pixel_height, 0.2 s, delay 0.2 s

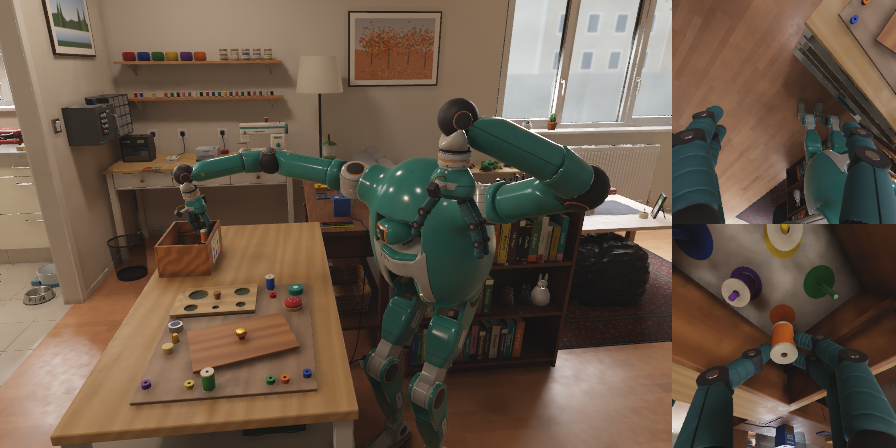R -489 576 1510, 14 97 20, -79 -1 61, 18, tips 0 -20 145, 12 18 146, -12 12 146. L 219 327 806, 0 100 0, -71 0 70, 126, tips 0 75 145, 12 -74 147, -12 -74 147. Base. Camera 662, 0 34 94, 100 1 0

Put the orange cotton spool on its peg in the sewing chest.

R205240050500500500485t500509497i500490497m500494498 L446238335 B500500500
